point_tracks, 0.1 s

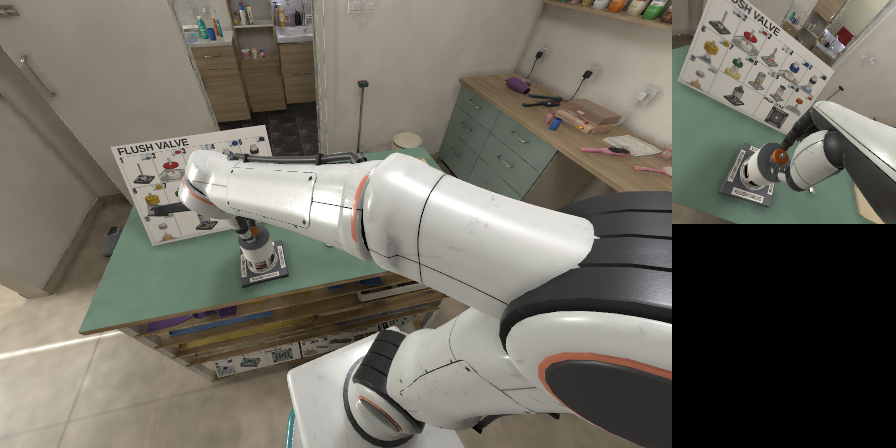R -215 15 645, -2 66 75, -14 -75 65, 12, tips 22 44 177, 22 90 178, 10 64 89, -14 61 79, -31 59 72. Camera 647, 0 -67 -75
0: (237.2, 193.6, 0.554)
1: (249.7, 233.9, 0.634)
2: (250.6, 224.3, 0.655)
3: (0.022, 0.044, 0.177)
4: (0.022, 0.090, 0.178)
5: (0.010, 0.064, 0.089)
6: (-0.014, 0.061, 0.079)
7: (-0.031, 0.059, 0.072)

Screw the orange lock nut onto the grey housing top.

0: (237.5, 193.3, 0.554)
1: (249.7, 231.8, 0.638)
2: (251.3, 225.7, 0.651)
3: (0.022, 0.064, 0.171)
4: (0.025, 0.070, 0.172)
5: (0.009, 0.064, 0.089)
6: (-0.014, 0.062, 0.079)
7: (-0.030, 0.059, 0.073)
